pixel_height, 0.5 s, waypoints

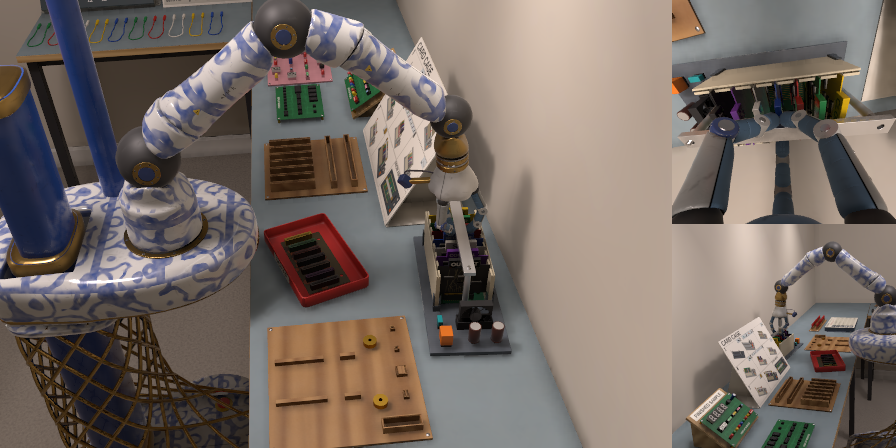R 205 873 1069, 10 99 2, 59 -8 80, 19, tips 0 -15 143, 8 -2 145, -26 13 147. Base. Camera 1003, -2 63 78, 100 3 0

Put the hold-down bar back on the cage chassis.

R453225130500500500532t500485502i520517501m493506499 B500500500
